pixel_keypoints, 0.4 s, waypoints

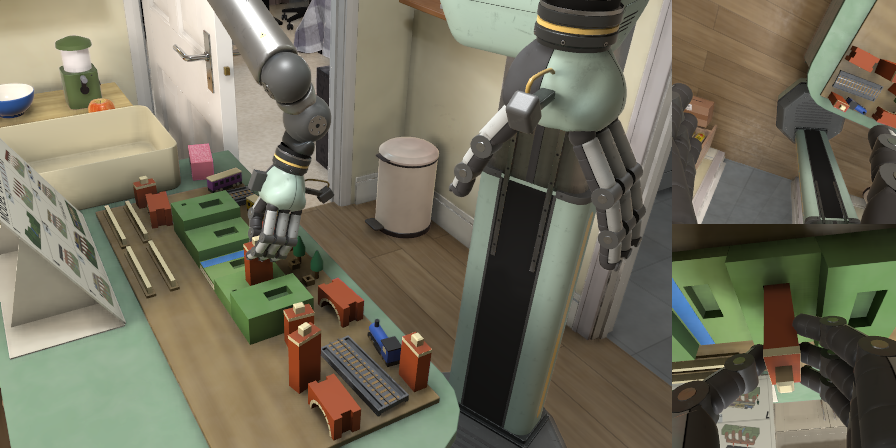R -128 39 1105, -35 89 30, 49 45 -75, 17, tips 0 -18 144, 23 16 146, 0 16 146, -23 17 146. L 176 -14 570, -2 85 53, -76 -36 54, 126, tips 0 76 145, 23 -74 147, 0 -74 147, -23 -74 147. Base. Camera 729, 2 -85 -53

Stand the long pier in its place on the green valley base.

R447439501418526503428544499t500498500i500502500m500502500r500502500 L727276500627435500782521500 B500500500
